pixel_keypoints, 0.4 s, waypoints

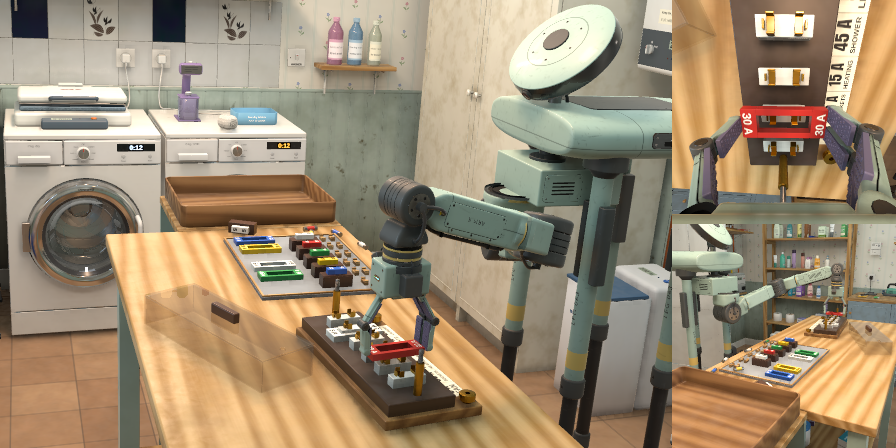R 97 199 1522, -6 96 28, 91 -6 41, 95. Base. Camera 708, 6 -96 -28

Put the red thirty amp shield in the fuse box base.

R562587502528694503584683501 B500500500
